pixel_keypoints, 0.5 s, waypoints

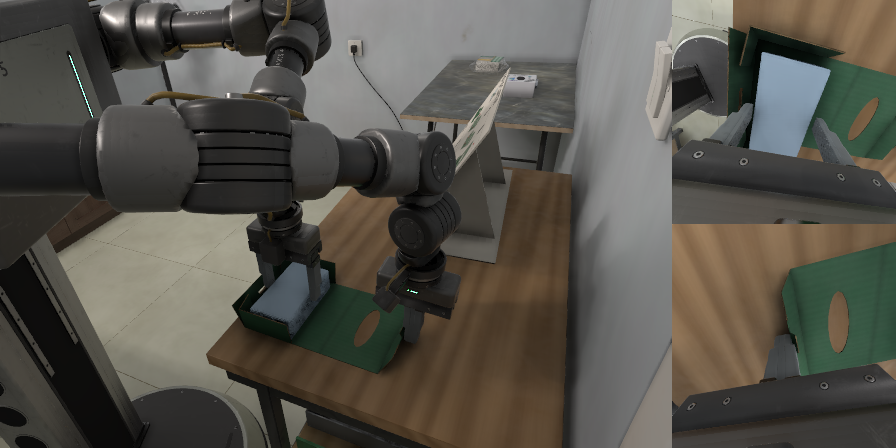R 119 169 682, 2 83 56, -90 -23 38, 0. L -76 105 750, 7 84 53, 90 18 -41, 82. Camera 536, -7 -84 -54

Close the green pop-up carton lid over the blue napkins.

R581572500582663498567656501 L426466533458566497438567472
